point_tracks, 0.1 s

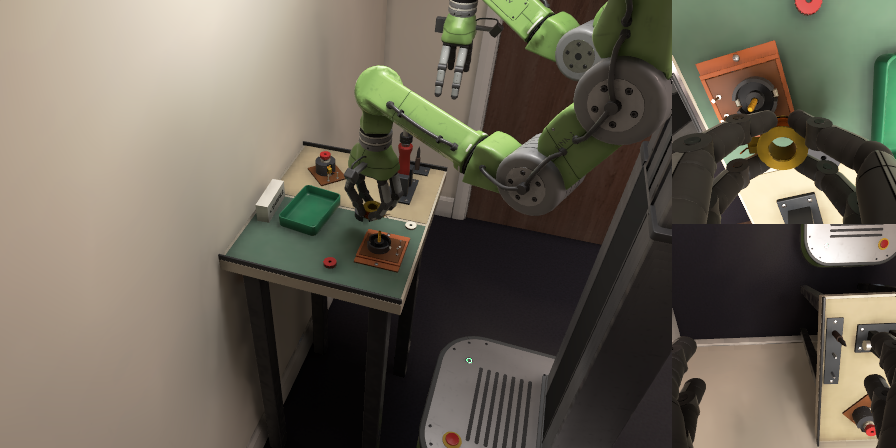R 270 -337 1269, 1 77 64, -34 60 -72, 126, tips 18 -74 147, 18 74 147, -18 74 147, -18 -74 147. L 71 -33 1093, 0 76 65, -81 -38 45, 7, tips 19 10 146, 18 -13 145, -18 -17 146, -18 15 146. Base. Camera 761, 0 -77 -64
0: (459.1, 25.4, 1.192)
1: (457.7, 64.8, 1.322)
2: (445.6, 90.8, 1.216)
3: (0.018, -0.074, 0.147)
4: (0.018, 0.074, 0.147)
5: (-0.018, 0.074, 0.147)
6: (-0.018, -0.074, 0.147)
10: (373.6, 155.6, 1.015)
11: (365.1, 204.0, 1.099)
12: (376.6, 209.0, 1.087)
13: (0.019, 0.010, 0.146)
14: (0.018, -0.013, 0.145)
15: (-0.018, -0.017, 0.146)
16: (-0.018, 0.015, 0.146)
base: (0.000, 0.000, 0.000)

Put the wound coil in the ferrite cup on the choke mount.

0: (459.1, 25.3, 1.192)
1: (457.6, 64.8, 1.322)
2: (445.6, 90.8, 1.216)
10: (382.4, 169.5, 1.000)
11: (374.6, 219.0, 1.081)
12: (384.0, 221.8, 1.074)
13: (0.018, 0.003, 0.143)
14: (0.018, -0.004, 0.141)
15: (-0.018, -0.003, 0.141)
16: (-0.018, 0.003, 0.142)
